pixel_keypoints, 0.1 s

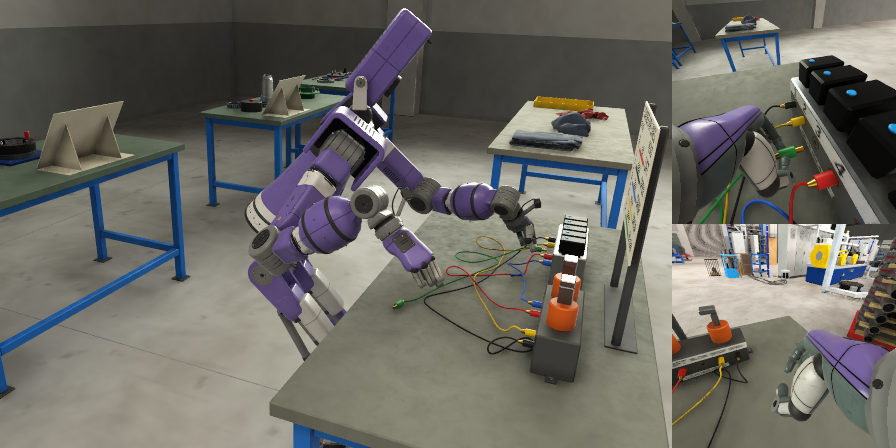R 210 126 1282, 44 75 49, 39 34 -86, 10, tips 18 29 106, 18 65 108, 6 43 74, -10 40 66. L 612 86 1810, 37 92 8, -35 22 -91, 3, tips 18 -33 106, 18 -58 108, 7 -45 62, -10 -44 55. Base. Camera 739, 3 -94 -35

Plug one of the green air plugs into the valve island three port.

R575524500t500500500i500500500m500500500r500500500 L686488500700543503700542498t502482490i504516490m500500500r500500500
